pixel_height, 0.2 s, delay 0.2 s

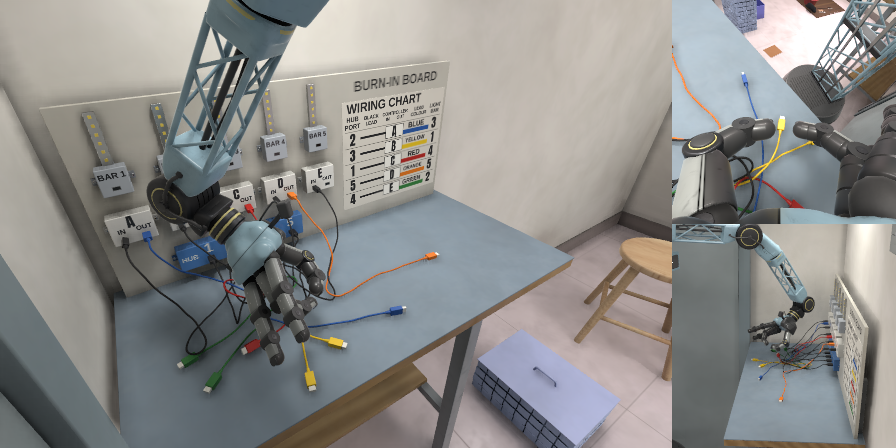R -46 404 431, 74 63 -23, -18 -15 -97, 21, tips 0 -23 158, 30 125 157, 0 21 160, -30 125 157. Camera 505, -2 51 86, 100 3 0

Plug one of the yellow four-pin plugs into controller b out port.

R318315056500531499500t500499500m500500500
